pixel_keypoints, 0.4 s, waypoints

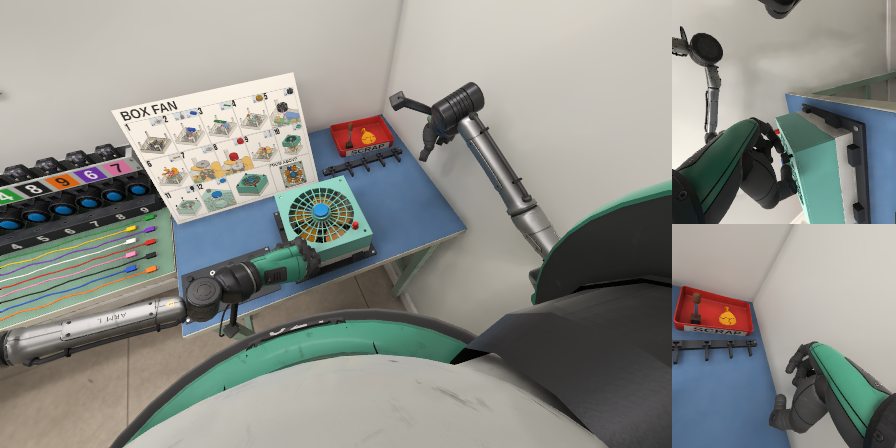R 225 -187 655, -1 50 86, 36 -81 47, 20, tips 17 22 106, 17 72 108, 6 43 75, -10 40 66, -21 39 60. L -81 49 573, 12 -49 87, -99 -11 7, 9, tips 18 -30 106, 18 -64 108, 7 -44 64, -10 -43 56, -22 -41 51. Base. Head -15 59. Camera 1434, 0 -51 -86

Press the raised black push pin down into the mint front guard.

R604325499585398497589379502t500500500i500500500m500500499r500500499l500500499 L444576422451523443468524442t499502500i499496500m500501510r500502507l501502506 B500500500
